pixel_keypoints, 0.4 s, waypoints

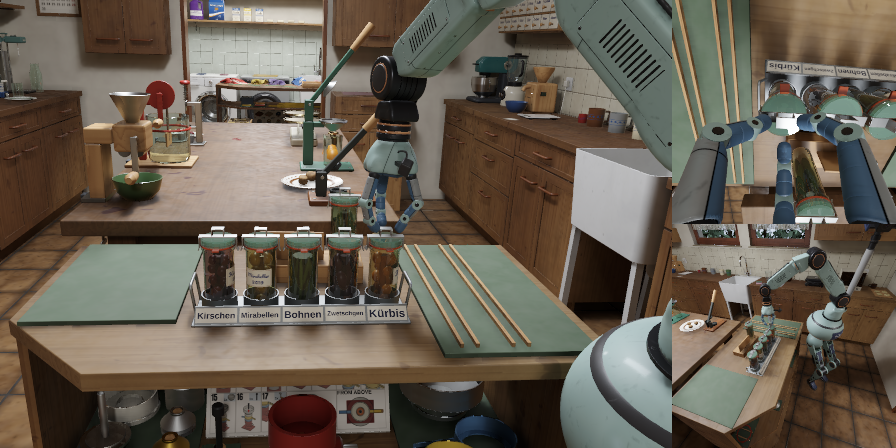R 90 -2 1016, -6 97 24, -94 -14 32, 34, tips 0 -25 146, 22 13 146, -21 12 146. Base. Camera 465, 3 -95 -30

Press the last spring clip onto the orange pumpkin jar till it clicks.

R559354449577463446532455456t500487500i511506500m488507500 B500500500
